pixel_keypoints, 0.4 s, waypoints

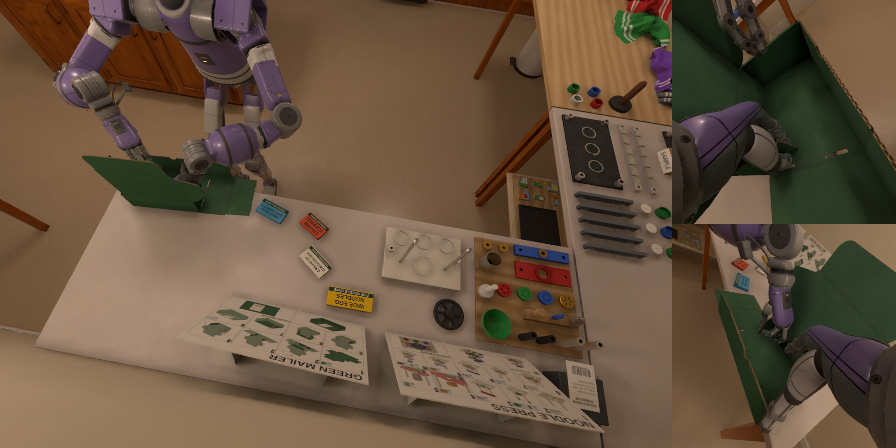R -622 -228 1044, -5 42 91, 57 76 -32, 96, tips 15 -12 123, 21 105 124, 4 106 125, -13 106 121. L -475 -96 1097, 13 47 88, 98 -20 -3, 19, tips 14 -39 123, 21 -53 121, -1 -93 126, -12 -72 122. Base. Camera 1826, 5 -41 -91

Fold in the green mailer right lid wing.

R304399546314413540328450542t500500501i500501500m500500500r500499500 L343431513367459512361461513t504484494i499512494m499502503r500500500 B500500500
